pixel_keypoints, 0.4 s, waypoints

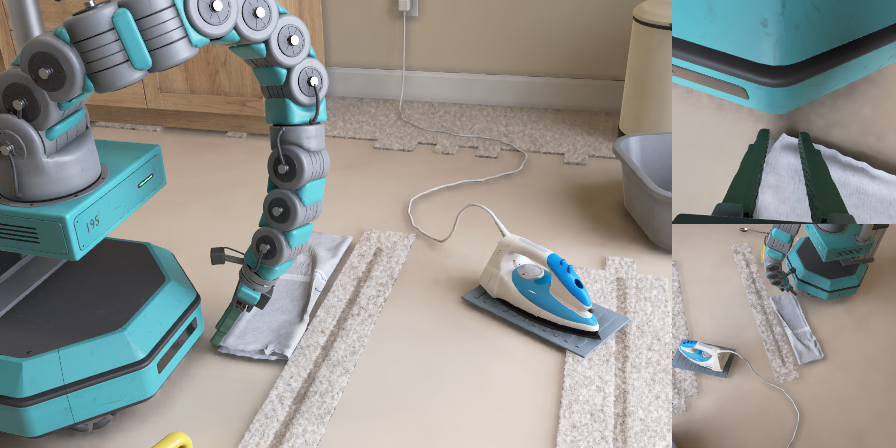R -217 201 1433, -52 73 45, 8 -48 87, 32. Camera 885, -5 -88 -48

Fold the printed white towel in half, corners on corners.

R410601507379678508385656505
